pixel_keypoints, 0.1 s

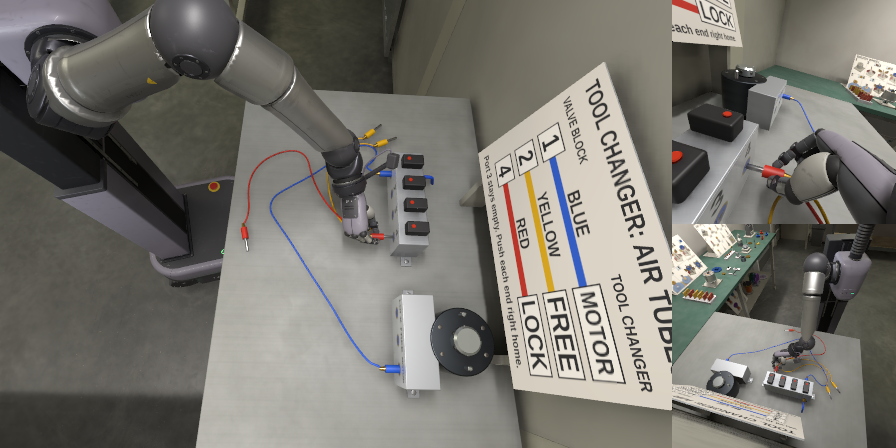R 82 24 696, 50 42 76, -24 91 -35, 1, tips 11 29 104, 16 48 105, 5 36 53, -8 29 54. Base. Camera 705, 5 -35 -93

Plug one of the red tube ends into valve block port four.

R515476501542511499541521502t504520492i501480490m500500500r500500500 B500500500
